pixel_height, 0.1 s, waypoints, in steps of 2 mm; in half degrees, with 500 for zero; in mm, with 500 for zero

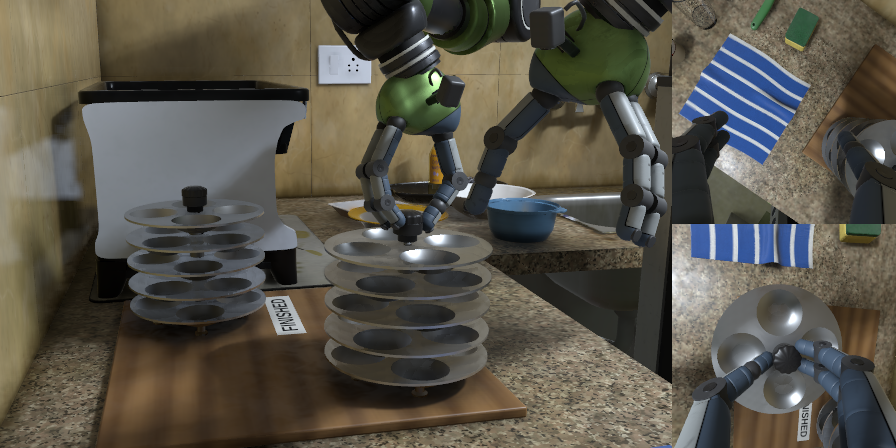R 76 154 739, -8 96 -28, -92 -18 -35, 22, tips 0 -19 144, 12 20 146, -12 21 146. L 163 109 551, -25 94 -23, -66 1 75, 120, tips 0 69 145, 12 -68 147, -12 -68 147. Camera 1188, 0 22 98, 100 0 0

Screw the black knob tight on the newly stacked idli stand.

R412219515500500500483t500513495i500488496m500488496 L550208539500501500501t500500500i500500500m500500500
